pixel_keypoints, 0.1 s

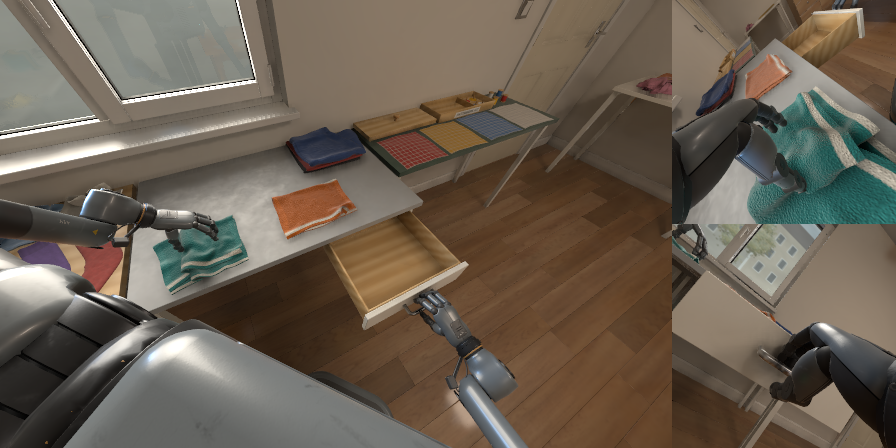R 265 258 691, -32 -5 95, -30 -94 -15, 33, tips 17 22 123, 26 72 125, 6 71 124, -15 72 121. L -428 54 692, 4 64 77, -88 39 -28, 84, tips 17 3 124, 28 -97 125, 6 -97 124, -17 -97 121. Base. Head 22 50. Camera 1371, 0 -64 -77

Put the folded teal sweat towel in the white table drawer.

R615649501586636502581609500t500500500i500500500m500507502r500499500 L339486502346534504378515500t500500500i500500500m500499500r500500500 B500500500 E499500
